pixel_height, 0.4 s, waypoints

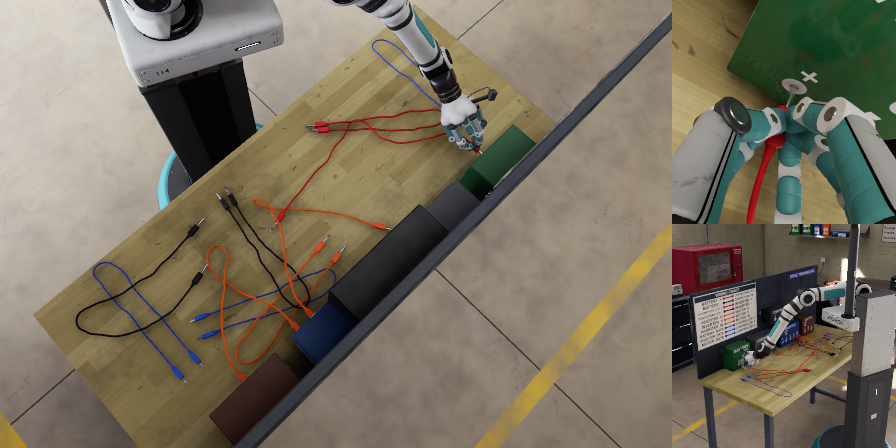R 428 1295 654, 53 62 -58, -83 25 -50, 5, tips 0 -8 144, 9 -2 144, 5 7 144, -4 14 146, -12 -9 146. Base. Camera 1351, 4 95 31, 100 -4 0

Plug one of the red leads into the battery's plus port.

R476145057499501500495t500510493i484505489m490486488r509479486l520512486 B500500500
